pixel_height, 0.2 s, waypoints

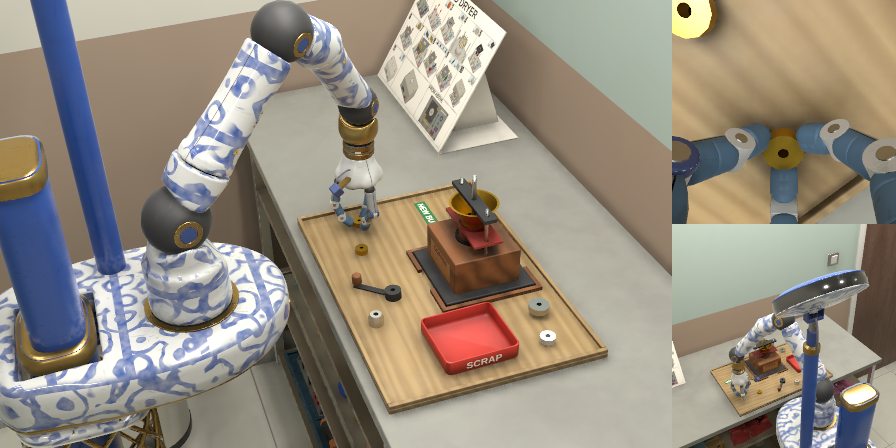R -18 1088 1582, -4 100 -3, -52 0 85, 19, tips 0 -18 146, 15 8 146, -15 8 146. Base. Camera 1115, -3 57 82, 100 6 0

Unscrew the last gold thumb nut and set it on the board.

R358219024500500500485t500510495i487493493m513492493 B500500500
